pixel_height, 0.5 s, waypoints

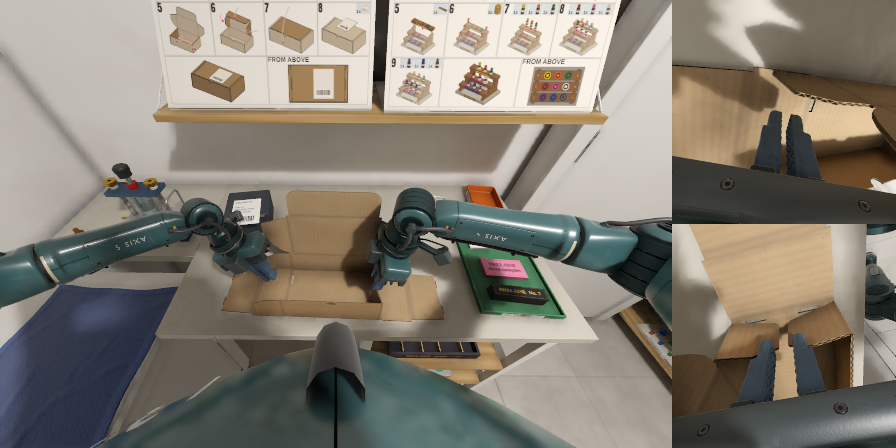R 91 477 295, -16 99 2, -4 2 -100, 18. L -159 510 328, 43 90 -3, 90 -43 -3, 7. Base. Head 0 46. Camera 545, 0 72 70, 100 0 0

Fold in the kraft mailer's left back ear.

R377281055499500499501 L265256027507494466494 B500500500 E500500
